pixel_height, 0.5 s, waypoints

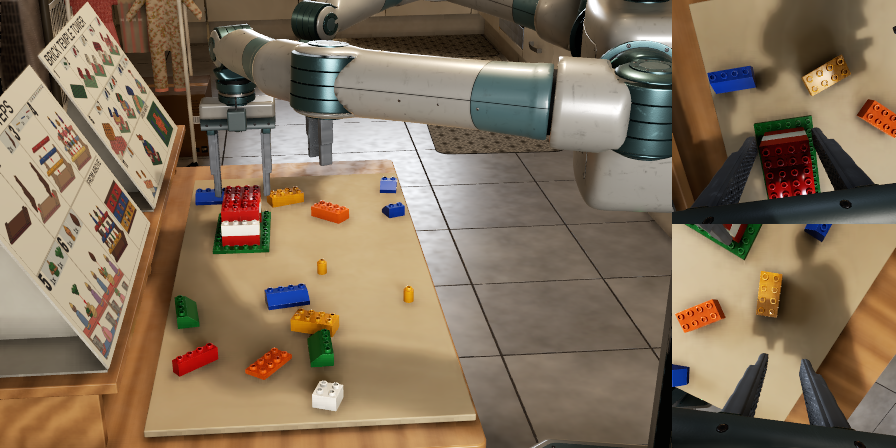R -42 630 1739, 1 100 0, -41 1 91, 43. L -180 638 1589, 0 100 0, 100 0 4, 75. Base. Camera 711, -1 41 91, 100 2 0

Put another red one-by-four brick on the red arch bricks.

R319153082500500500500 L241181085500500500500 B500500500
